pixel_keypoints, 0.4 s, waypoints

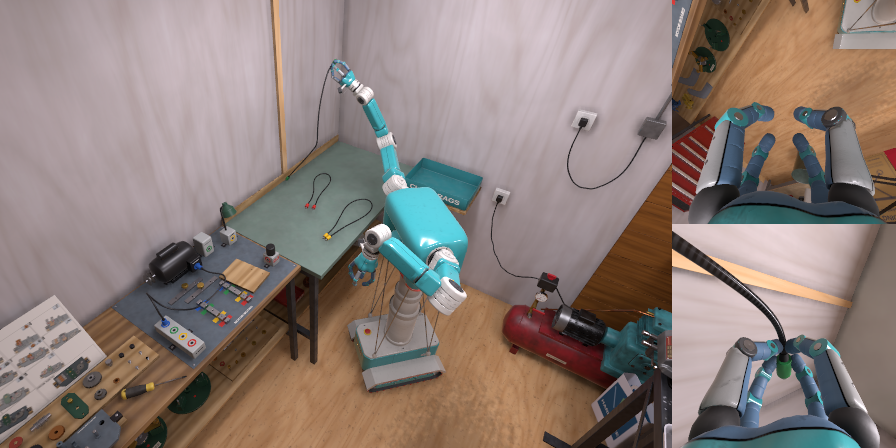R -13 -781 1891, -74 -65 -16, 67 -69 -29, 14, tips 0 -10 121, 10 0 121, 0 17 124, -18 0 123. L 83 204 1411, -27 77 58, 49 -41 77, 34, tips 0 23 123, 24 0 123, 0 -24 123, -24 0 123. Base. Camera 2226, 4 -76 -65

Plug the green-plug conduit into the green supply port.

R515262470496237468499233470t500520486i471500478m500462473r536500474 L532546500524577497519586503t500499500i499500500m500501500r500500500 B500500500
